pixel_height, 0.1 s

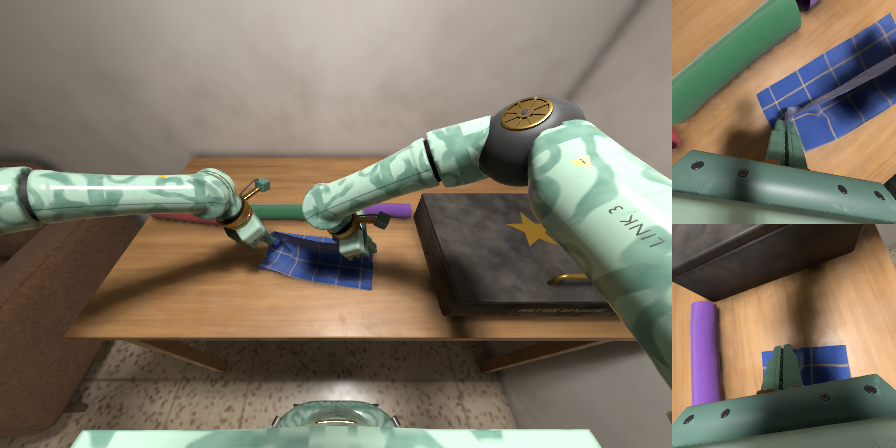R 89 468 315, 53 84 12, 0 14 -99, 2. L -174 469 344, 26 94 21, 61 1 -79, 2. Base. Head 0 50. Camera 530, 0 77 64, 100 0 0

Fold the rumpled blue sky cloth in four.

R370246050500500500498 L270238050500500500499 B500500500 E499500
